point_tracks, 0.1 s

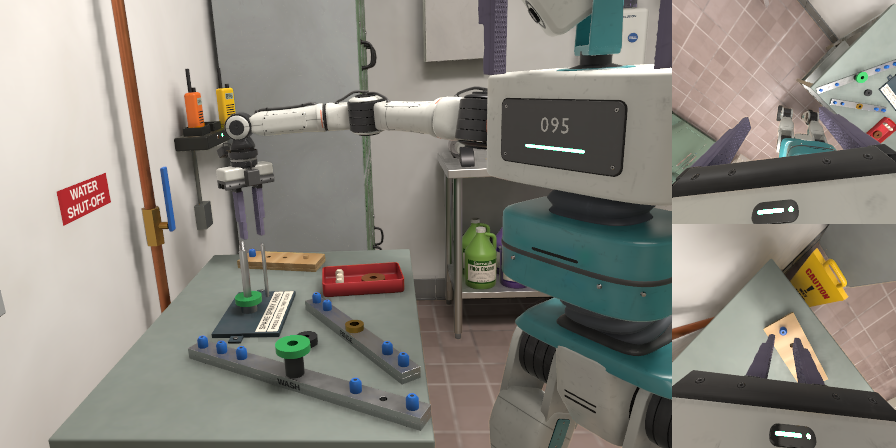R -207 20 1360, 7 96 26, 81 -21 55, 34. L 196 -139 457, 6 96 28, -72 -15 67, 128. Base. Camera 459, -6 -96 -27
0: (245.7, 183.2, 1.329)
1: (241.3, 233.3, 1.346)
2: (260.9, 228.6, 1.375)
10: (580.6, -107.2, 0.423)
11: (489.9, 60.2, 0.506)
12: (673.0, 50.2, 0.407)
base: (0.000, 0.000, 0.000)

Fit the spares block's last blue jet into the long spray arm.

0: (244.5, 186.9, 1.334)
1: (239.8, 236.7, 1.352)
2: (259.4, 231.9, 1.381)
10: (580.9, -106.2, 0.423)
11: (490.1, 61.0, 0.506)
12: (673.3, 51.3, 0.407)
